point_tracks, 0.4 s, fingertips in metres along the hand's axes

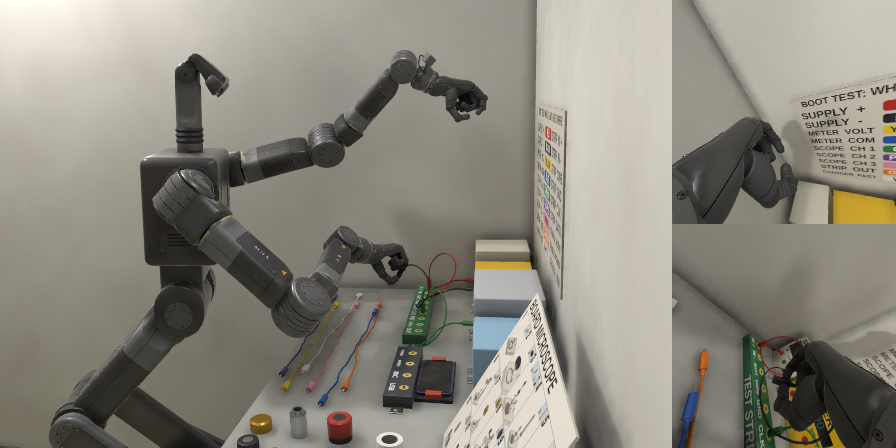R 173 147 1628, 59 78 21, 52 -57 64, 0, tips 17 36 106, 19 57 107, 6 45 62, -10 42 56, -22 42 51. L 350 -267 1554, 44 90 1, -87 43 -23, 8, tips 18 -30 106, 18 -64 108, 6 -43 74, -10 -40 66, -22 -39 59. Base. Camera 1339, -5 -98 -21
0: (374.2, 243.2, 1.602)
1: (398.3, 280.6, 1.622)
2: (401.8, 275.8, 1.635)
3 thumb: (0.017, 0.036, 0.106)
4 index: (0.019, 0.057, 0.107)
5 middle: (0.006, 0.045, 0.062)
6 ring: (-0.010, 0.042, 0.056)
7 little: (-0.022, 0.042, 0.051)
10: (452.4, 75.2, 1.553)
11: (468.6, 119.9, 1.551)
12: (477.8, 115.6, 1.557)
13 thumb: (0.018, -0.030, 0.106)
14 index: (0.018, -0.064, 0.108)
15 middle: (0.006, -0.043, 0.074)
16 ring: (-0.010, -0.040, 0.066)
17 little: (-0.022, -0.039, 0.059)
base: (0.000, 0.000, 0.000)

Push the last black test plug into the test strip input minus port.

0: (376.0, 244.6, 1.633)
1: (406.6, 276.4, 1.647)
2: (408.1, 271.9, 1.663)
3 thumb: (0.018, 0.042, 0.103)
4 index: (0.020, 0.050, 0.103)
6 ring: (-0.011, 0.043, 0.056)
7 little: (-0.021, 0.041, 0.052)
10: (452.4, 75.2, 1.553)
11: (468.5, 120.0, 1.551)
12: (477.8, 115.6, 1.557)
15 middle: (0.007, -0.043, 0.075)
16 ring: (-0.010, -0.041, 0.065)
17 little: (-0.021, -0.039, 0.059)
